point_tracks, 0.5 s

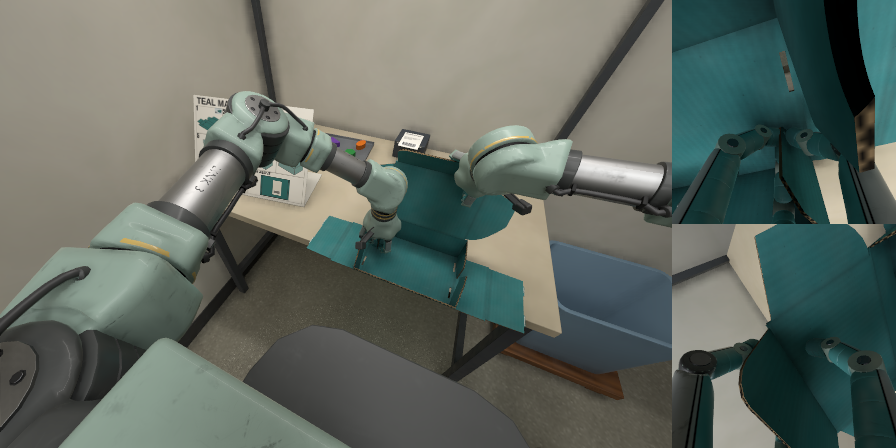R 306 -104 573, 32 -9 94, -92 21 34, 57, tips 0 -34 147, 30 17 147, -34 21 147. L 123 57 732, 7 56 82, -98 -11 16, 0, tips 0 10 142, 6 -3 143, -4 -3 142. Base. Camera 587, 0 -69 -73
0: (484.0, 170.6, 0.460)
1: (491.2, 171.5, 0.560)
2: (453.6, 180.9, 0.586)
3: (0.000, -0.034, 0.147)
4: (0.030, 0.017, 0.147)
5: (-0.034, 0.021, 0.147)
10: (381.4, 218.8, 0.633)
11: (374.5, 242.6, 0.734)
12: (381.6, 243.5, 0.731)
13: (0.000, 0.010, 0.142)
14: (0.006, -0.003, 0.143)
15: (-0.004, -0.003, 0.142)
base: (0.000, 0.000, 0.000)

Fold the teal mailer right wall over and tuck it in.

0: (505.0, 136.6, 0.383)
1: (501.3, 161.4, 0.490)
2: (461.3, 170.9, 0.505)
3: (0.000, -0.034, 0.146)
4: (0.029, 0.017, 0.147)
5: (-0.030, 0.018, 0.147)
10: (380.6, 221.0, 0.639)
11: (372.3, 244.4, 0.739)
12: (382.3, 245.7, 0.735)
13: (0.000, -0.003, 0.135)
14: (-0.015, 0.009, 0.126)
15: (0.014, 0.008, 0.128)
